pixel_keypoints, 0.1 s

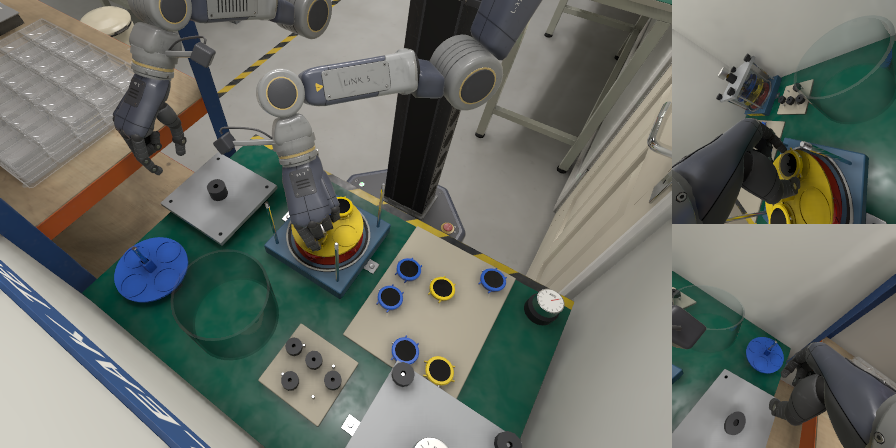R -287 -112 695, 9 59 81, -57 69 -44, 22, tips 15 21 125, 15 72 126, 6 44 74, -10 40 66, -21 40 59. L -39 14 703, 17 51 84, -19 -82 54, 26, tips 16 -17 124, 15 -73 126, 6 -45 63, -10 -43 56, -22 -42 51. Base. Camera 691, -2 -54 -84

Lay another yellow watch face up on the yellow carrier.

R298314500340391498324410502t500500500i500501500m500500500r500500500l500500500 L460457512475503504478526516t500492499i501508499m500500500r500501500l500500500 B500500500
